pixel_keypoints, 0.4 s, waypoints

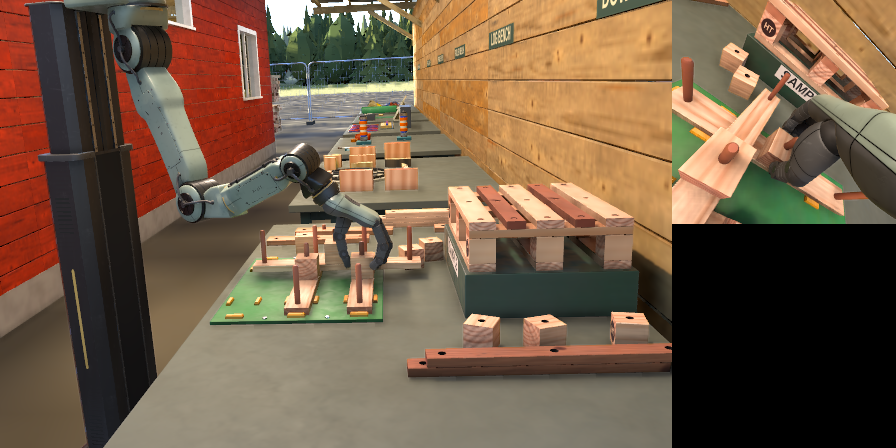R 59 82 1413, 6 97 22, 100 -4 -8, 45, tips 20 25 148, 28 88 150, 6 88 150, -17 82 145. Base. Camera 459, -5 -97 -22

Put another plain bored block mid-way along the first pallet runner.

R522473500509551500540549500t500498500i500502500m500502500r500502500 B500500500
